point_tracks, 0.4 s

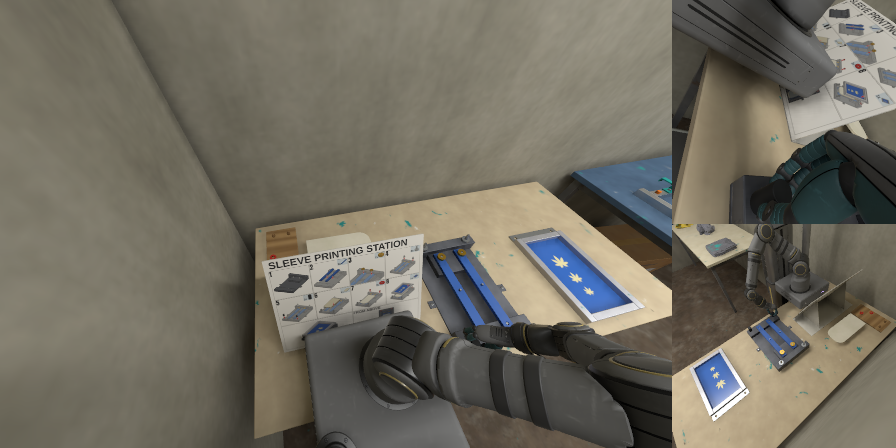R 380 328 616, 0 65 76, -88 -36 31, 13, tips 14 24 104, 18 51 105, 3 48 105. Base. Camera 737, 0 -64 -77
0: (497.4, 330.0, 0.524)
1: (479.8, 345.4, 0.611)
2: (467.0, 339.1, 0.621)
3: (0.014, 0.024, 0.104)
4: (0.018, 0.051, 0.105)
5: (0.003, 0.048, 0.105)
base: (0.000, 0.000, 0.000)

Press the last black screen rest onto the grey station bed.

0: (494.2, 331.3, 0.534)
1: (474.8, 345.2, 0.623)
2: (467.0, 341.3, 0.629)
3: (0.019, 0.065, 0.080)
4: (0.016, 0.023, 0.091)
5: (0.004, 0.033, 0.097)
